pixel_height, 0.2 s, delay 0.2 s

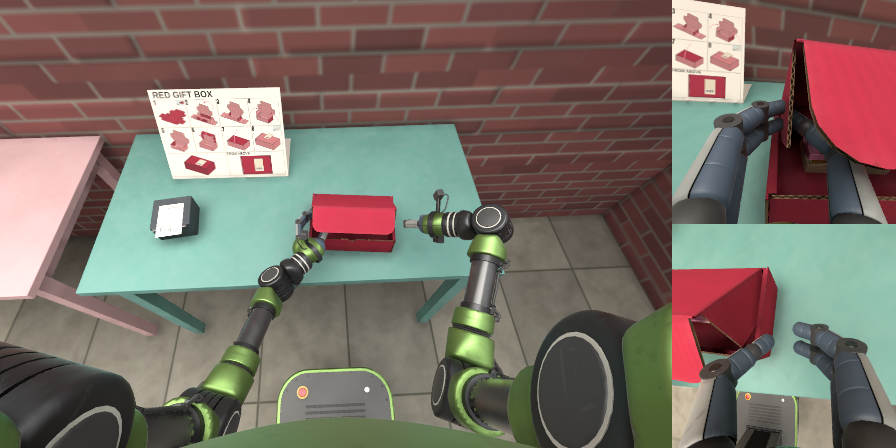R 232 762 451, -17 82 54, 98 12 14, 20, tips 0 -19 145, 12 18 147, -12 18 147. L -67 789 488, 7 6 100, 100 -1 -7, 0, tips 0 10 143, 12 -6 145, -12 -6 146. Base. Camera 906, 0 86 50, 100 0 0

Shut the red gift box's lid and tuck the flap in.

R408190188473505522501t500500500i500500500m500500500 L313215115500500500500t500493498i500513494m500505498 B500500500
